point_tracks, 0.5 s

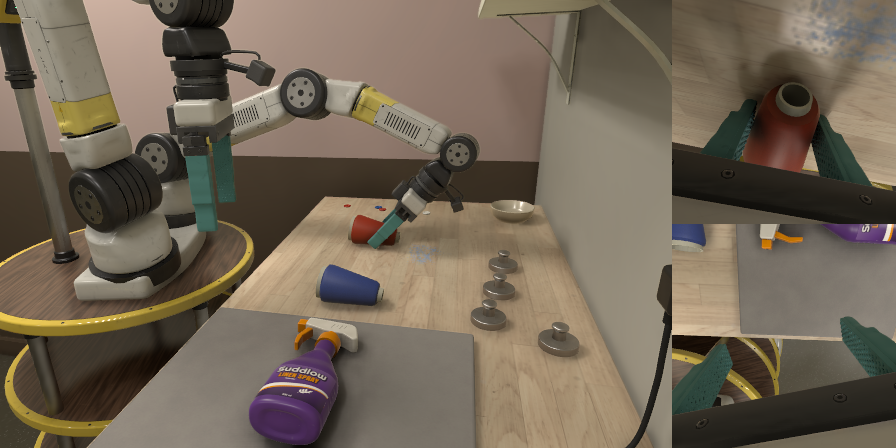R -161 -24 645, 3 94 34, 1 34 -94, 110. L 95 28 1080, -60 67 44, -27 34 -90, 55. Camera 417, -4 -94 -34
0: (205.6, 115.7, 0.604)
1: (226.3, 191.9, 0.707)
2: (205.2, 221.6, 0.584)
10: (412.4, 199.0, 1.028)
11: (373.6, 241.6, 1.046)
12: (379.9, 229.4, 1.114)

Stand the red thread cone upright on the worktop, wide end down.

0: (205.6, 115.7, 0.604)
1: (226.4, 192.0, 0.707)
2: (205.2, 221.6, 0.584)
10: (406.9, 186.2, 1.018)
11: (374.2, 232.7, 1.046)
12: (382.2, 222.9, 1.103)
